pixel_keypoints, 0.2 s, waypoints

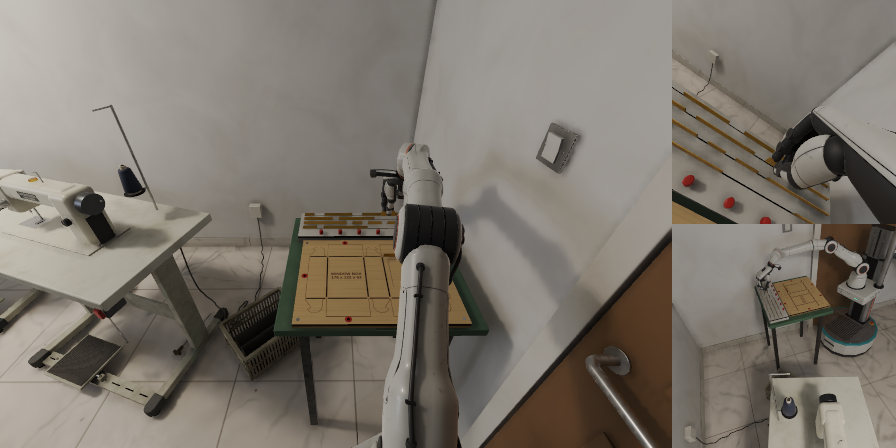R 201 -56 1076, -1 82 58, 0 -58 82, 0, tips 21 58 176, 34 76 178, 9 76 177, -14 58 82, -30 59 74. Base. Head -23 36. Camera 1473, 0 -81 -59

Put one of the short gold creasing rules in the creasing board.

R554439471552485473551479473t502518494i498491497m499492496r500501499l500501498
